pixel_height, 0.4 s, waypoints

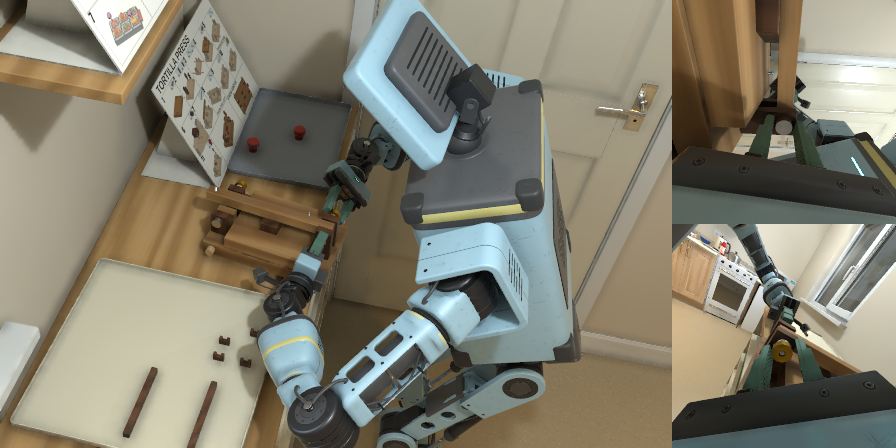R 128 1282 1313, -32 1 -95, -68 -70 22, 33. L 97 1283 1221, 32 0 95, 16 -98 -6, 28. Base. Camera 1380, 7 71 70, 99 -10 0

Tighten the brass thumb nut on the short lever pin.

R333212097514500541489 L318242096486500458482 B500500500
